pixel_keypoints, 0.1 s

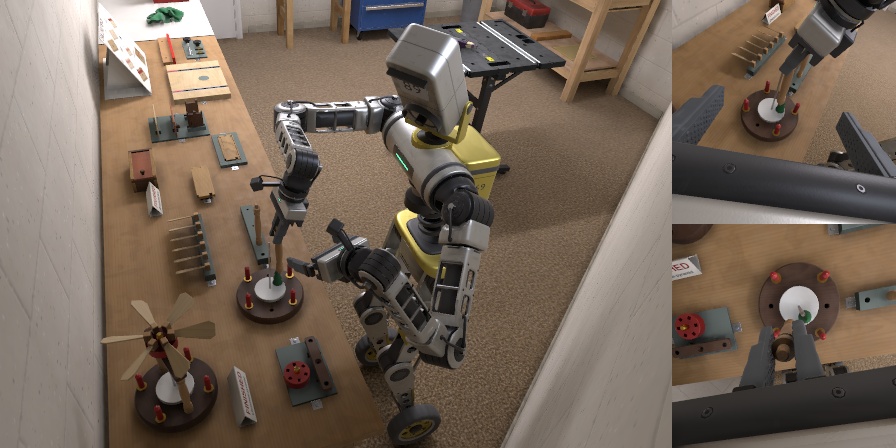R -145 28 1231, -35 77 54, -36 -64 68, 18. L -44 56 1078, -59 -12 80, 77 -40 50, 110. Base. Camera 1101, 5 -74 -67

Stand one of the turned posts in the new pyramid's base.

R447483488434545493432537483 L513553500 B500500500
